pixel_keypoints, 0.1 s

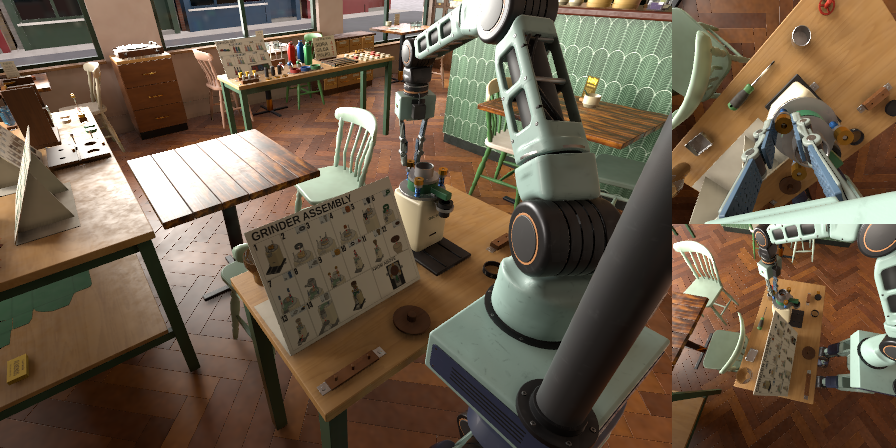R 216 -193 1086, 4 82 56, 100 -8 5, 24. Base. Camera 734, -3 -82 -57

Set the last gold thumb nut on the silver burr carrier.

R576341503568402503579402502 B500500500
